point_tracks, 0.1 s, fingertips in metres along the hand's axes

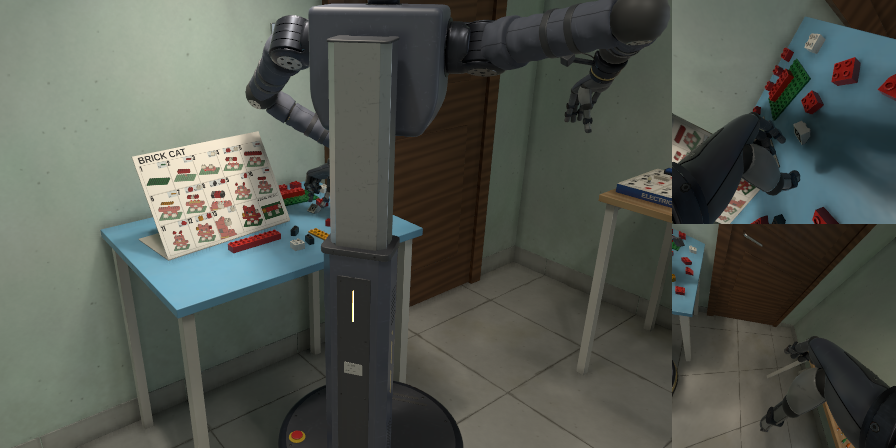R 612 -255 1491, 1 92 39, -2 -39 92, 96, tips 15 -12 123, 21 106 124, 4 106 125, -13 107 122, -28 104 102. L -61 -74 1898, -28 95 15, 62 30 -73, 31, tips 16 -15 124, 15 -79 125, 6 -43 74, -10 -40 66, -21 -39 59. Base. Camera 722, -1 -92 -39
0: (584.9, 73.2, 1.445)
1: (587.2, 127.2, 1.438)
2: (568.7, 116.7, 1.545)
3 thumb: (0.015, -0.012, 0.123)
4 index: (0.021, 0.106, 0.124)
5 middle: (0.004, 0.106, 0.125)
6 ring: (-0.013, 0.107, 0.122)
7 little: (-0.028, 0.104, 0.102)
10: (326.5, 163.9, 1.880)
11: (320.8, 202.1, 1.880)
12: (311.4, 197.8, 1.917)
13 thumb: (0.016, -0.015, 0.124)
14 index: (0.015, -0.079, 0.125)
15 middle: (0.006, -0.043, 0.074)
16 ring: (-0.010, -0.040, 0.066)
17 little: (-0.021, -0.039, 0.059)
base: (0.000, 0.000, 0.000)

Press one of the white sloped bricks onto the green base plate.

0: (585.1, 73.3, 1.445)
1: (587.3, 127.3, 1.438)
2: (568.8, 116.8, 1.545)
10: (326.7, 163.7, 1.906)
11: (317.7, 200.3, 1.892)
12: (307.9, 196.2, 1.928)
15 middle: (0.006, -0.044, 0.074)
17 little: (-0.021, -0.040, 0.059)
